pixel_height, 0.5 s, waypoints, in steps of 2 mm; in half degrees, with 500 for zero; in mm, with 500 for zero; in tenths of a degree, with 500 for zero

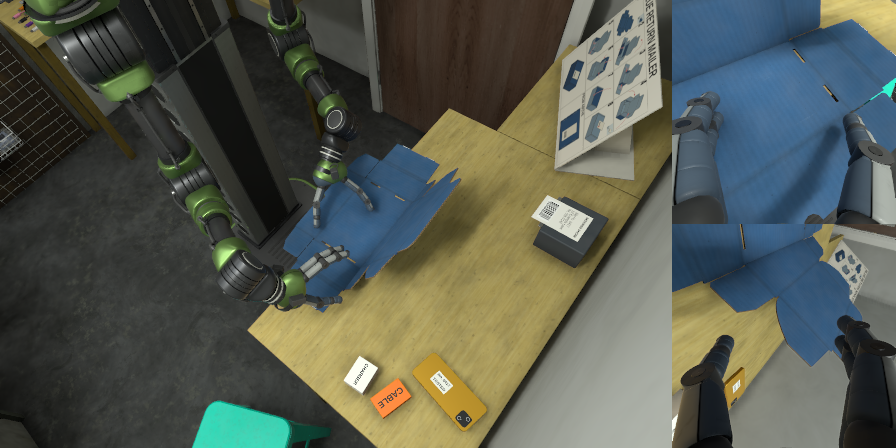R -133 964 425, 81 43 40, 19 -83 53, 113, tips 0 -65 149, 12 64 150, -12 64 150. L -131 1062 649, 21 64 -74, -96 0 -28, 126, tips 0 75 145, 12 -74 147, -12 -74 147. Base. Camera 1913, -12 86 50, 99 14 0

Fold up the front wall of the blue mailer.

R328265476572587486513t500491497i500509497m500510496 L366211426547444529500t500501500m500501500 B500500500
